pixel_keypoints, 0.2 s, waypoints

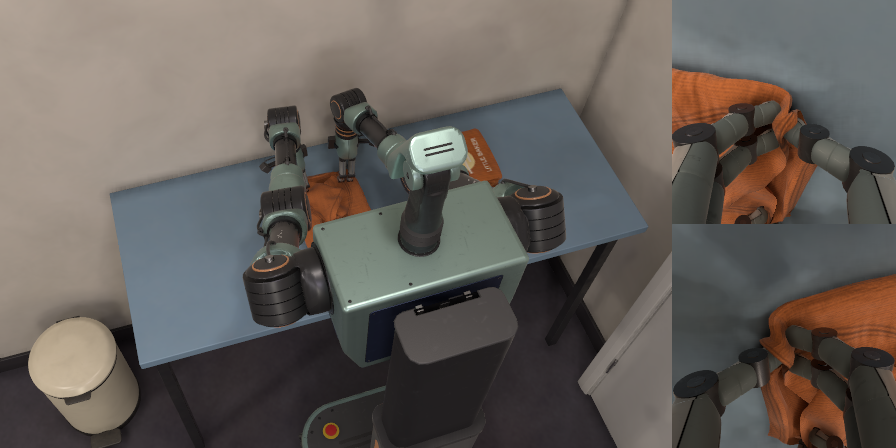R 20 -131 1996, -4 65 76, 15 75 -64, 0, tips 0 -6 142, 12 9 145, -12 9 145. L -101 -96 1972, 9 62 78, -43 -68 59, 0, tips 0 7 142, 12 -10 146, -12 -8 145. Base. Camera 1616, 1 -55 -84

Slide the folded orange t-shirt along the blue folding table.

R510372496506417497507426497t500516492i500485493m500485493 L454394495459437496462444497t500483491i500516493m500515493
